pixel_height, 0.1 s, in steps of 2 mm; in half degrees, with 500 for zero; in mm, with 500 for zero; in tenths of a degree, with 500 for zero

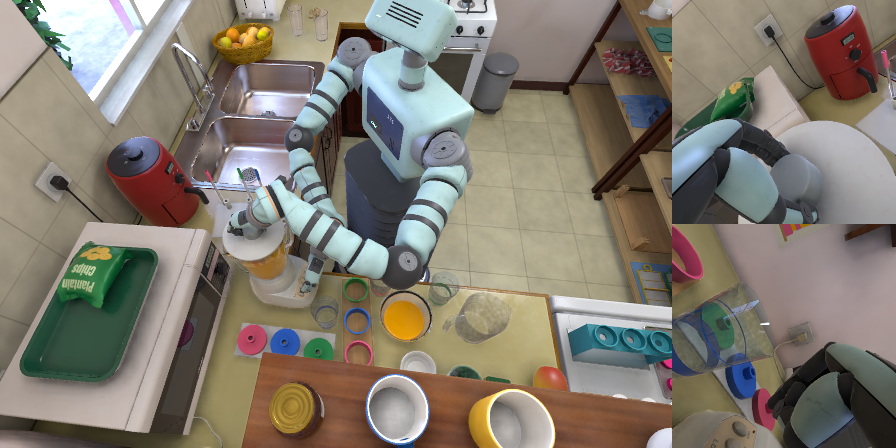R -137 999 384, -44 87 -22, -20 -34 -92, 0, tips 18 37 68, 15 40 104, 5 36 63. L -249 761 453, 0 99 16, 100 0 3, 43, tips 13 -10 105, 18 -65 106, 4 -65 106. Base. Camera 2026, -4 85 52, 100 5 0

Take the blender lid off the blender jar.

R305288513t500500500i500500500m500500500 L250228633500500500482t502472494i499516497m500508498 B500500500
